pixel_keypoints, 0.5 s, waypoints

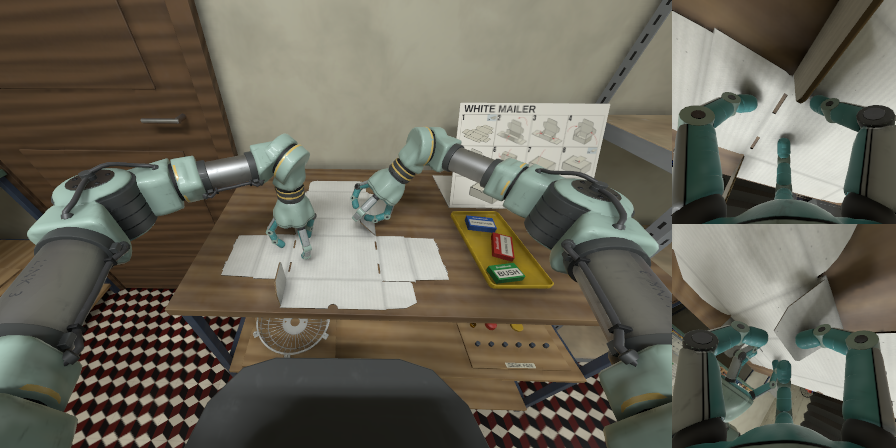R 61 -23 665, -56 61 56, 40 79 -47, 36, tips 0 -28 133, 19 11 132, -25 14 132. L -97 52 634, 0 75 66, 52 -57 64, 66, tips 0 41 143, 36 -21 143, -35 -20 143. Base. Head 1 42. Camera 474, 0 -75 -66

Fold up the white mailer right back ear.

R540453534508485536518512530t500498500i507504502m501500500 L457482523471522516453551525t500499500i499506502m495506502 B500501500
